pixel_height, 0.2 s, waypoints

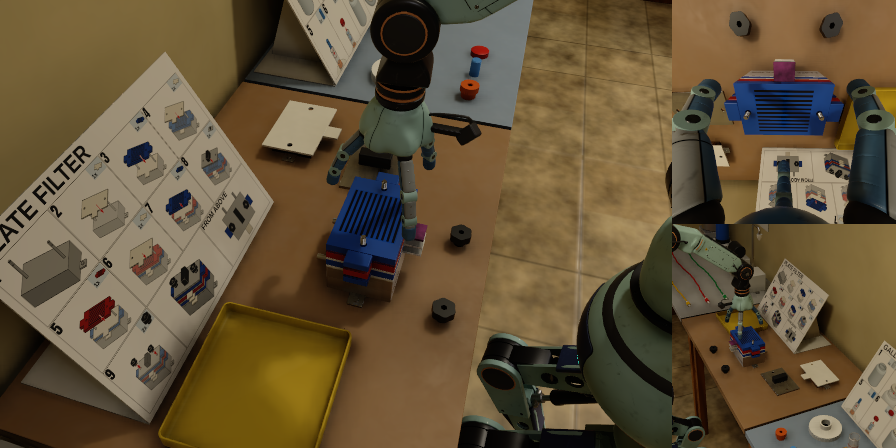R 78 550 599, 0 100 1, -73 0 -69, 142, tips 0 -82 146, 71 41 147, -71 41 146. Camera 707, 0 72 69, 100 0 0

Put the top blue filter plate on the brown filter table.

R389190152500500500500t500500500i500500500m500500500
